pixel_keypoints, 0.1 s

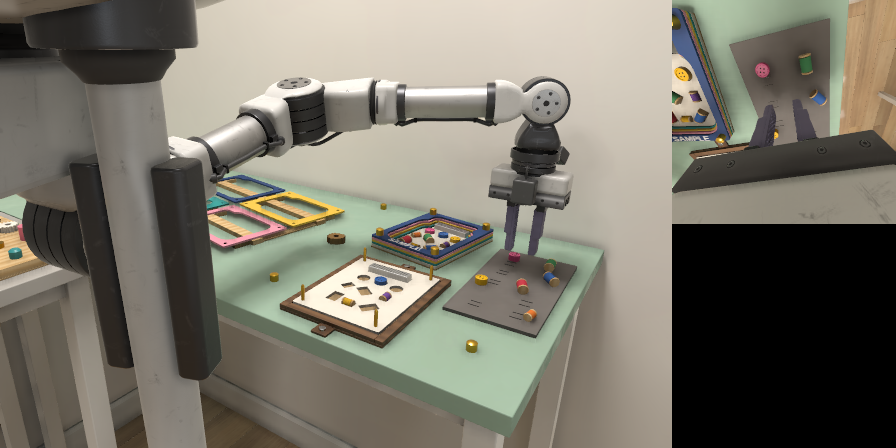R 295 32 828, -2 94 33, 84 20 -51, 25. Base. Camera 371, 1 -94 -35

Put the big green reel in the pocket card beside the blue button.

R718421512693524513722533513 B500500500
